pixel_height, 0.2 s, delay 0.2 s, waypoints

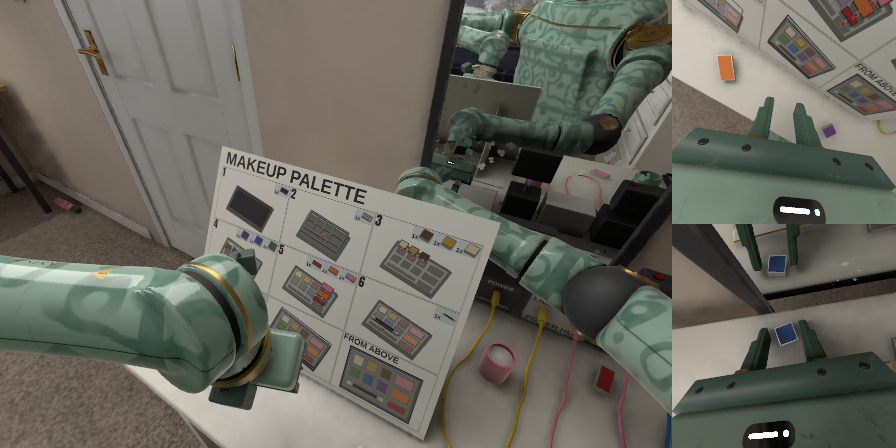R 199 466 566, 28 80 53, 89 -1 -46, 40. L -85 389 193, 5 96 29, 98 1 -18, 29. Base. Camera 489, 0 62 78, 100 0 0

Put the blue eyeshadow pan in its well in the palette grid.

R421231012500500500500 L267371100500500500500 B500500501
